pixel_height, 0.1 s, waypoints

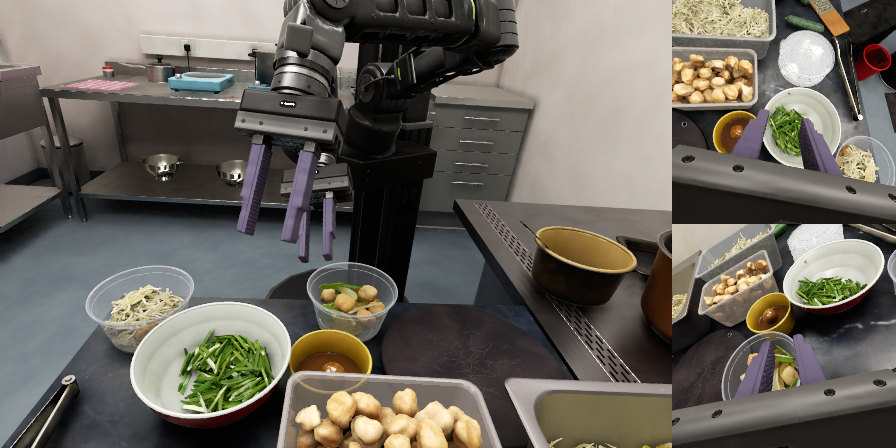R -13 304 506, 3 56 -83, -97 22 11, 26. L -61 196 373, -15 83 -54, -96 0 27, 39. Camera 419, 3 45 89, 100 -6 0

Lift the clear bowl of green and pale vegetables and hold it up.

R314263101499501500500 L268227222500500500500
